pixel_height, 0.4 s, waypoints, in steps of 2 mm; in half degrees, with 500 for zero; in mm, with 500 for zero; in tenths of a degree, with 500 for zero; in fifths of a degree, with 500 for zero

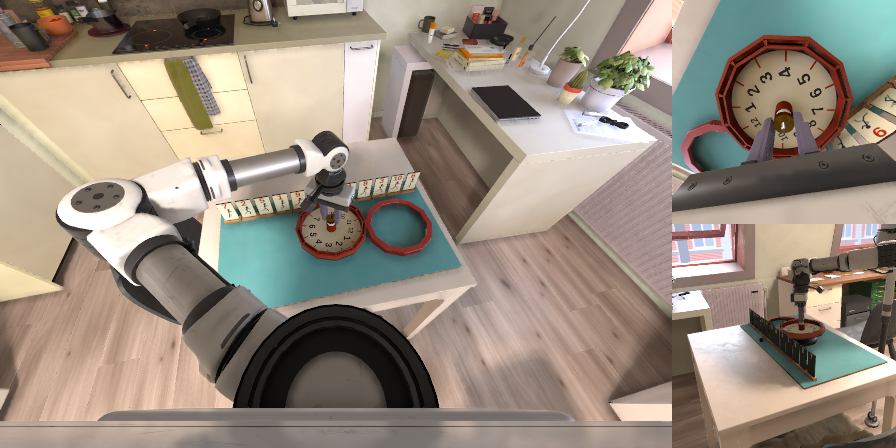R -14 549 419, 0 100 0, -93 0 38, 27. Base. Head 0 54. Camera 1413, 0 81 59, 100 0 0

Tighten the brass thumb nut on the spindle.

R330216432500517500473 B500500500
